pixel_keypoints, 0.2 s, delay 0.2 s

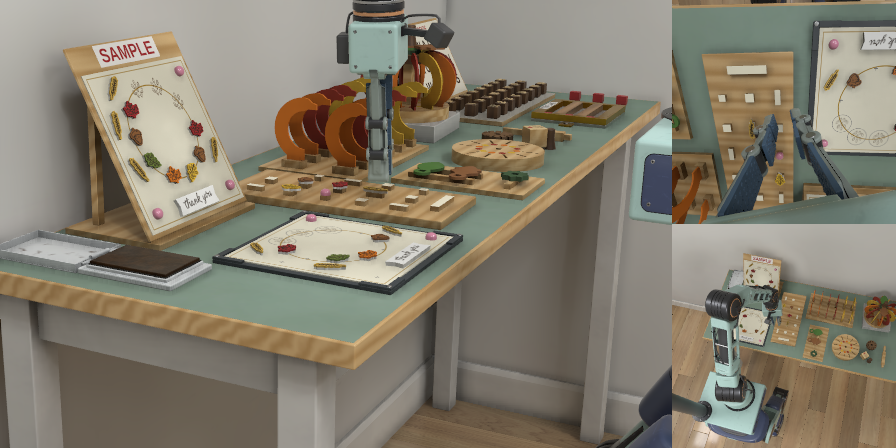R 57 -79 1423, 2 95 31, -19 31 -93, 21. Base. Camera 401, 2 -96 -28

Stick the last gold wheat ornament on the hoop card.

R544271543548400539535410542 B500500500
